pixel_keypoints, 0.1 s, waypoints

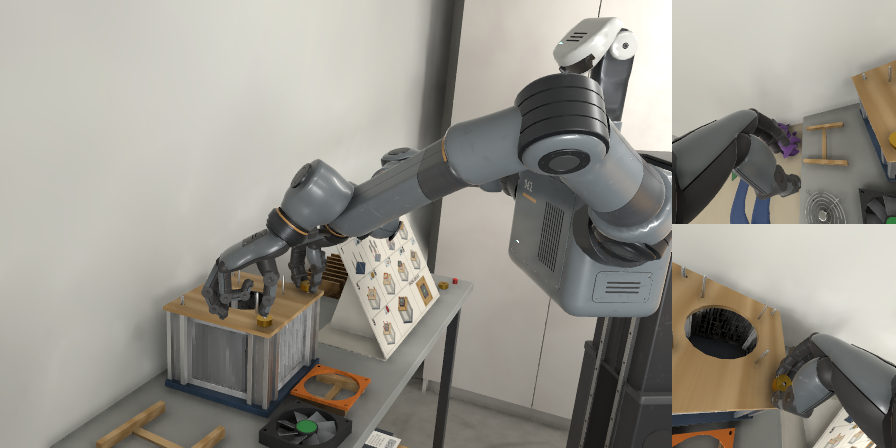R -60 122 1312, -6 95 30, -61 -27 74, 21, tips 16 28 123, 25 64 124, 6 66 124, -14 42 57. L -142 127 975, -6 95 29, 99 3 10, 44, tips 17 -16 124, 26 -77 125, 6 -77 124, -13 -40 67. Base. Camera 697, 6 -95 -29

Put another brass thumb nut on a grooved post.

R473502501474588505467582497t500501500i500499500m500499500r500500500 L409511501429622501384621500t500501500i500500500m500500500r500500500
